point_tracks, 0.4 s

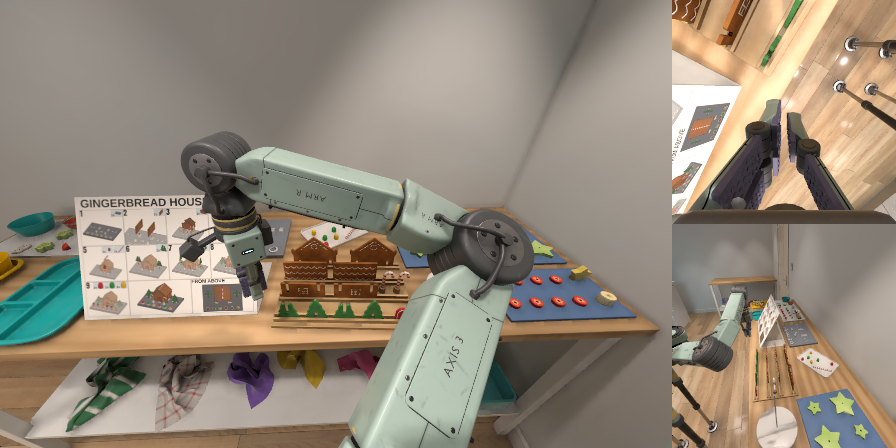R -154 124 444, 0 84 54, 52 45 -72, 5. Base. Head -24 33. Camera 1367, 0 -83 -55
0: (240.4, 236.8, 0.380)
1: (252.6, 283.6, 0.453)
2: (256.3, 292.3, 0.435)
base: (0.000, 0.000, 0.000)
head: (-0.418, 0.584)

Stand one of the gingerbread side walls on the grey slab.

0: (273.7, 230.3, 0.443)
1: (280.9, 268.5, 0.526)
2: (282.2, 283.4, 0.489)
